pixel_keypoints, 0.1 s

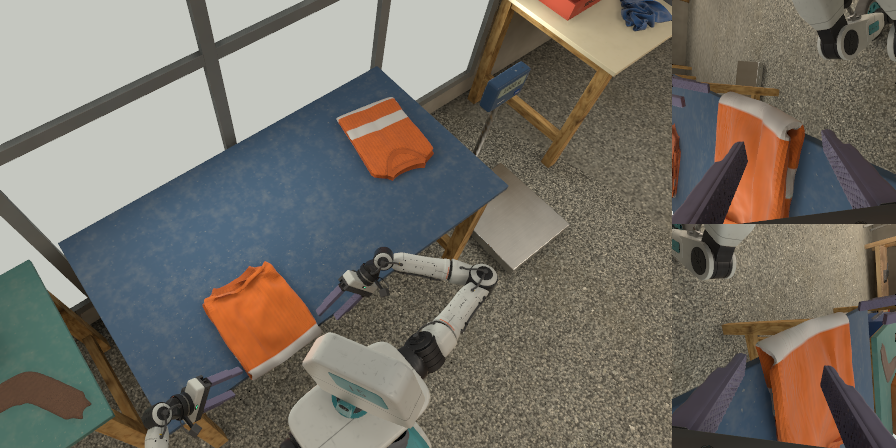R -21 288 1678, -65 70 29, -62 -28 -73, 81. L -308 479 1561, 62 -10 78, -32 88 36, 81. Base. Camera 1684, 3 -49 -87

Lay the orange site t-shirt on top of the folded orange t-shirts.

R518595504502635507483631498 L366758505392753507403717500 B500500500
